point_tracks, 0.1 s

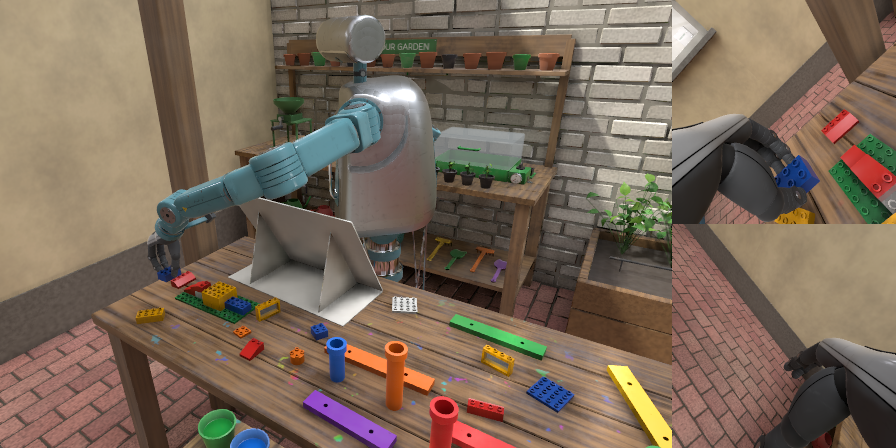R 99 -352 1908, 2 92 40, -94 -12 32, 96, tips 15 -12 123, 21 106 124, 4 106 125. L -430 118 1113, 2 92 39, 84 20 -51, 25, tips 16 -26 124, 24 -66 125, 6 -66 125. Base. Camera 654, -2 -92 -40
0: (357.5, 115.4, 1.861)
1: (370.3, 143.9, 1.890)
2: (345.0, 142.4, 1.927)
3: (0.015, -0.012, 0.123)
4: (0.021, 0.106, 0.124)
5: (0.004, 0.106, 0.125)
10: (159.2, 226.0, 1.066)
11: (173.1, 271.1, 1.102)
12: (161.8, 266.6, 1.125)
13: (0.016, -0.026, 0.124)
14: (0.024, -0.066, 0.125)
15: (0.006, -0.066, 0.125)
base: (0.000, 0.000, 0.000)

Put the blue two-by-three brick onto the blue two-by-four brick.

10: (166.9, 226.1, 1.064)
11: (178.0, 270.8, 1.102)
12: (172.1, 267.0, 1.121)
13: (0.019, -0.062, 0.108)
14: (0.021, -0.047, 0.118)
15: (0.005, -0.047, 0.117)
